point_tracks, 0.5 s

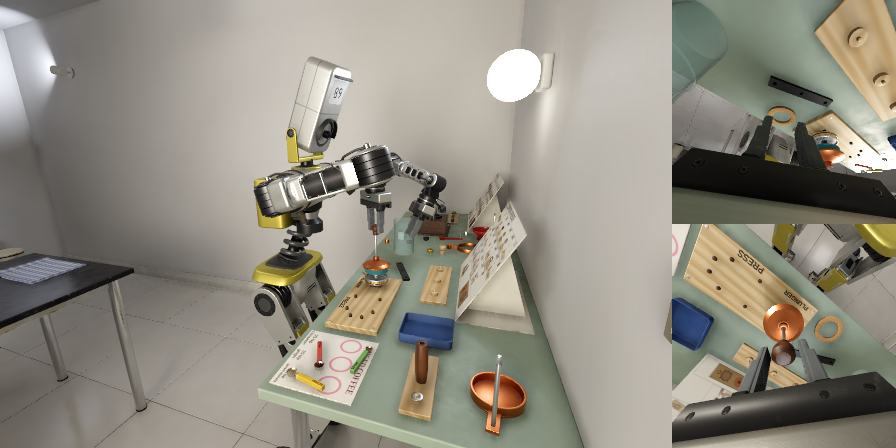R 130 13 1082, 5 97 26, -46 -21 86, 39. L 286 34 1270, -41 90 18, 13 25 -96, 32. Base. Camera 1314, -5 -97 -26
0: (374.2, 190.5, 1.051)
1: (380.1, 228.9, 1.056)
2: (369.8, 225.0, 1.107)
10: (423.8, 203.4, 1.249)
11: (412.0, 233.7, 1.245)
12: (407.3, 229.9, 1.295)
base: (0.000, 0.000, 0.000)

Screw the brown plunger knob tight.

0: (374.2, 190.5, 1.051)
1: (376.2, 227.7, 1.072)
2: (373.4, 226.2, 1.091)
10: (423.9, 203.4, 1.249)
11: (412.0, 233.7, 1.245)
12: (407.3, 230.0, 1.295)
